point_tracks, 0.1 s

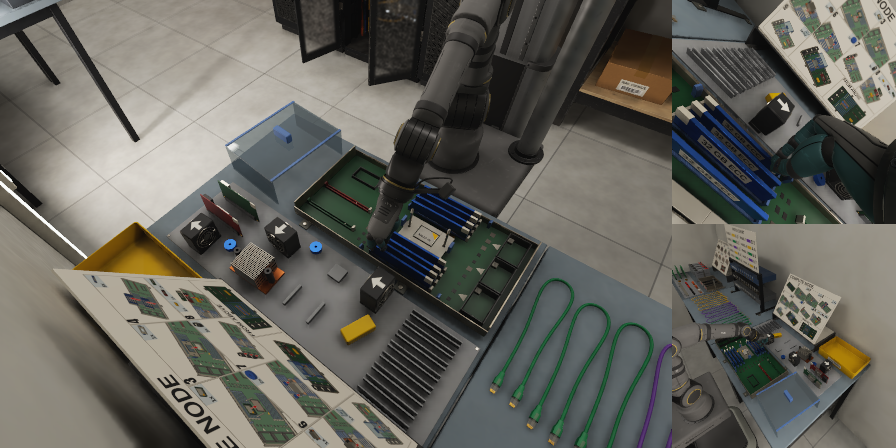R 89 46 743, 5 58 81, -63 65 -42, 0, tips 10 31 105, 15 37 104, 6 36 55. Base. Camera 684, -5 -58 -81
0: (383.7, 209.2, 0.646)
1: (383.6, 243.4, 0.747)
2: (377.6, 250.3, 0.739)
3: (0.010, 0.031, 0.105)
4: (0.015, 0.037, 0.104)
5: (0.006, 0.036, 0.055)
base: (0.000, 0.000, 0.000)

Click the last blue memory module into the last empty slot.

0: (384.4, 205.6, 0.636)
1: (384.2, 240.3, 0.739)
2: (378.1, 247.4, 0.730)
3: (0.014, 0.051, 0.098)
4: (0.017, 0.025, 0.098)
5: (0.006, 0.037, 0.053)
